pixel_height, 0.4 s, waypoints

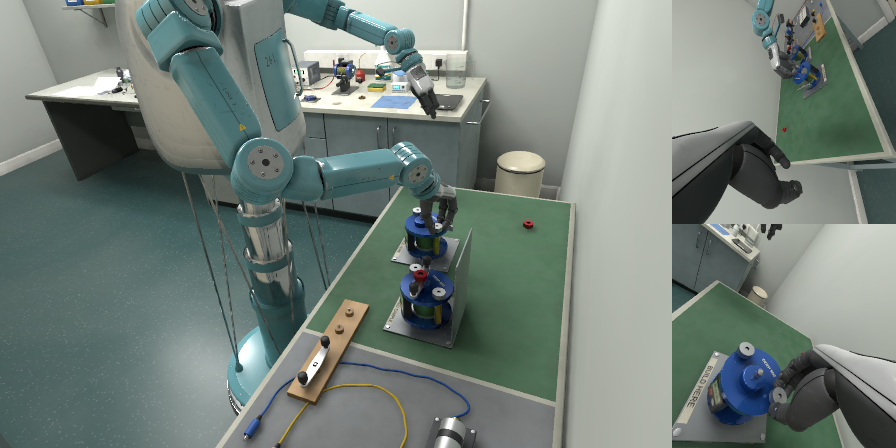R 178 559 842, 0 100 0, 79 0 62, 15, tips 14 32 123, 24 62 125, 7 61 124. L 237 446 1274, 33 94 8, -25 0 97, 11, tips 16 -28 124, 16 -65 125, 6 -43 74. Base. Camera 656, -5 53 84, 100 9 0

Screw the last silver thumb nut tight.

R436226098500520500486t505524491i498488496m499491496 L430112211t500500500i500501500m500500499 B500500500
